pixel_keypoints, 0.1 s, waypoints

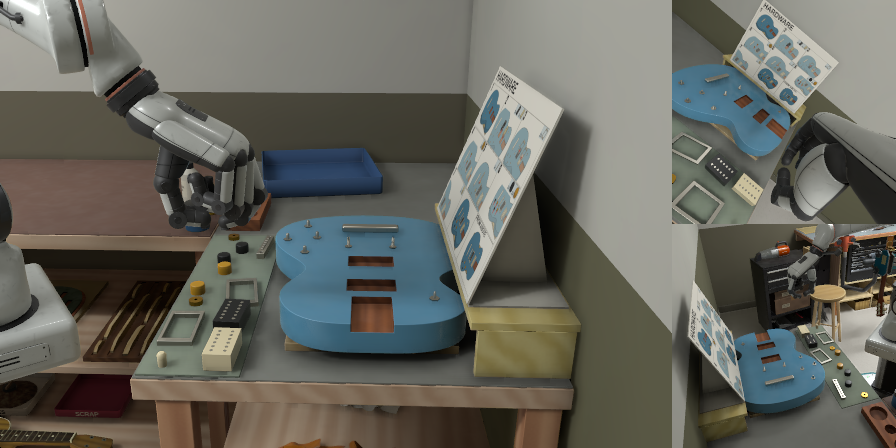R -160 10 878, 0 93 36, 100 -2 6, 0, tips 25 52 152, 26 82 156, 9 62 99, -14 57 89, -30 56 80. Base. Camera 512, 0 -94 -35

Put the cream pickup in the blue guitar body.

R374415517364545514397543516t499480504i498519500m500502505r500500503l500500502 B500500500
